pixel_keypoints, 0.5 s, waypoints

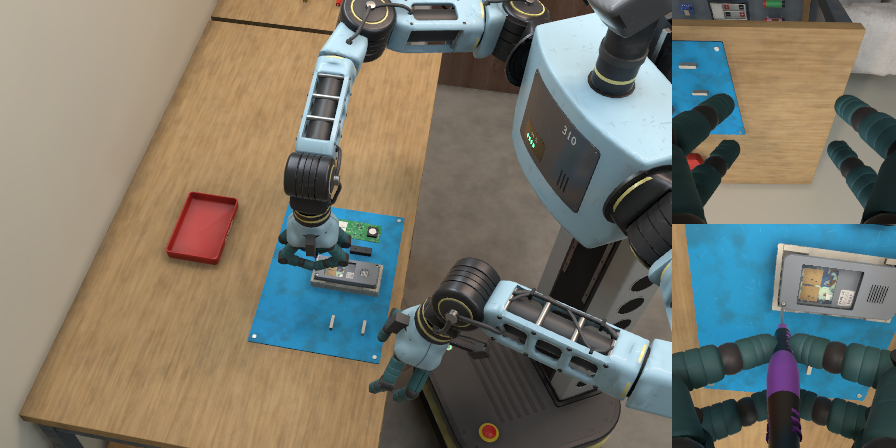R -36 67 1279, 1 62 78, 100 4 -5, 3, tips 19 -10 108, 19 9 108, -19 5 106, -19 -5 106. L 80 200 1065, -35 53 78, -18 77 -61, 65, tips 19 41 131, 19 -41 131, -19 -41 131, -19 41 131. Base. Camera 1135, 0 -62 -79

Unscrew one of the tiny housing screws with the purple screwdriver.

R466480508467542510469553503t500511491i500483484m500487488r500514488 L592655500550750499558666501t500500500i500500500m500500500r500500500
